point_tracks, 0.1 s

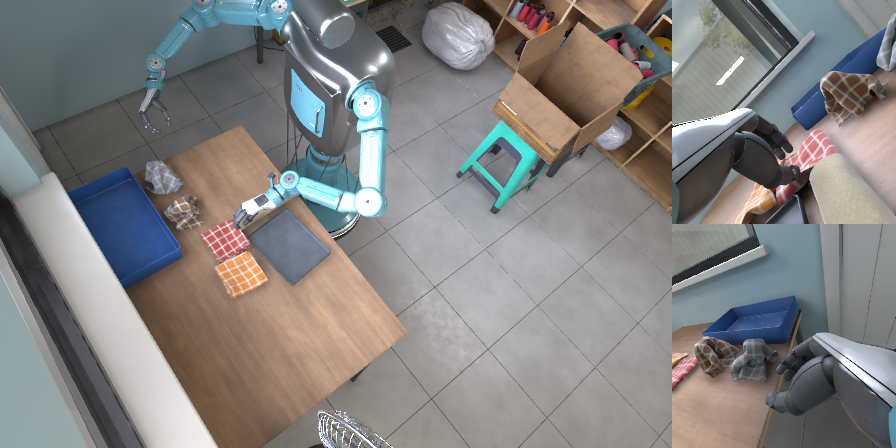R -625 -350 1714, 51 81 27, -80 57 -20, 30, tips 15 24 125, 21 69 125, 4 70 125. L -321 -2 1610, -53 66 54, 60 -16 78, 20, tips 15 -29 124, 21 -64 126, 4 -64 125. Base. Camera 1505, 13 -48 -87
0: (141.2, 96.6, 1.681)
1: (168.0, 122.4, 1.719)
2: (155.9, 129.8, 1.709)
3: (0.015, 0.024, 0.125)
4: (0.021, 0.069, 0.125)
5: (0.004, 0.070, 0.125)
10: (255.9, 197.9, 1.545)
11: (244.9, 221.4, 1.626)
12: (235.9, 223.2, 1.594)
13: (0.015, -0.029, 0.124)
14: (0.021, -0.064, 0.126)
15: (0.004, -0.064, 0.125)
base: (0.000, 0.000, 0.000)

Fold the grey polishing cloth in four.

0: (141.3, 96.7, 1.681)
1: (168.1, 122.5, 1.719)
2: (155.9, 129.8, 1.709)
4: (0.021, 0.070, 0.125)
10: (256.0, 193.2, 1.529)
11: (246.5, 216.6, 1.614)
12: (237.1, 218.8, 1.583)
13: (0.015, -0.029, 0.125)
